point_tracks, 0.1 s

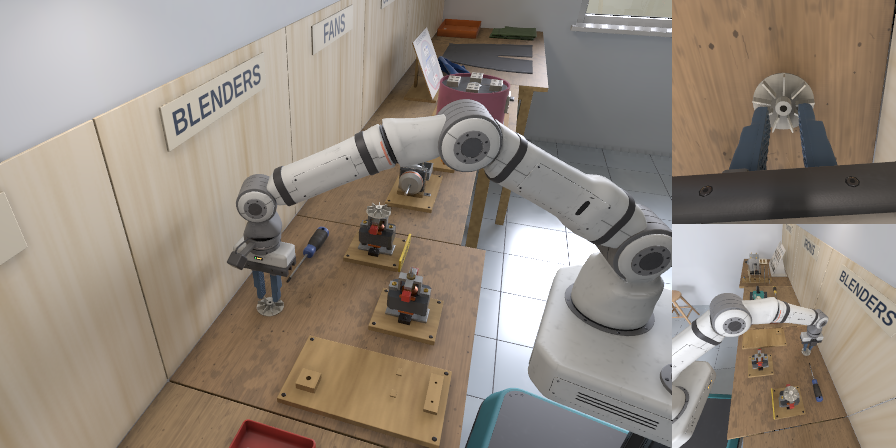R -137 141 988, 1 84 55, -95 -17 27, 23. Camera 695, 0 -84 -55
0: (262.7, 244.3, 0.923)
1: (277.4, 294.3, 0.982)
2: (258.4, 289.9, 0.994)

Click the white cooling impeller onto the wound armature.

0: (262.9, 246.1, 0.925)
1: (277.5, 295.9, 0.985)
2: (258.5, 291.5, 0.997)
